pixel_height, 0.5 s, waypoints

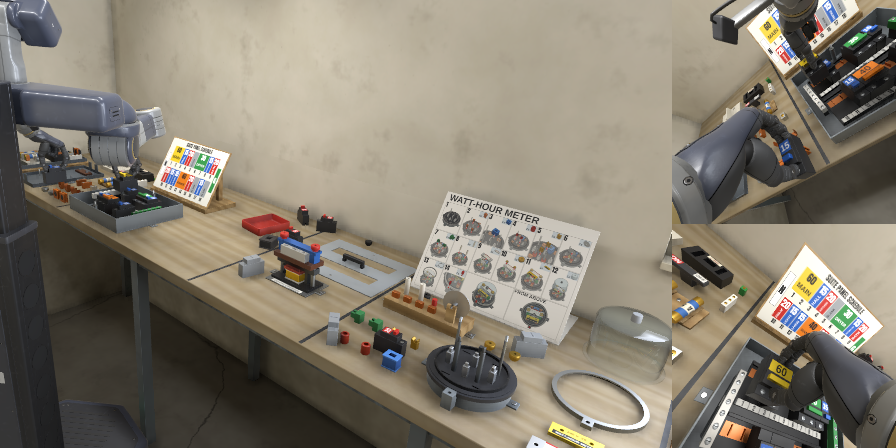R -744 538 1832, 1 100 2, 66 -2 75, 39, tips 15 17 125, 23 70 126, 6 71 125, -10 43 56, -22 42 51. L -970 515 1765, 0 100 0, -63 0 -78, 39, tips 15 -16 125, 23 -70 125, 7 -70 126, -10 -43 56, -22 -42 51. Base. Camera 658, 3 34 94, 100 -9 0

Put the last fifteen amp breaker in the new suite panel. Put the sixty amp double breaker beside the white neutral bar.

R125183078500500500485t502522495i499486497m500492498r500500500l500500500 L054166143500500500485t502478495i499510498m499511496r500500500l501501500 B500500500
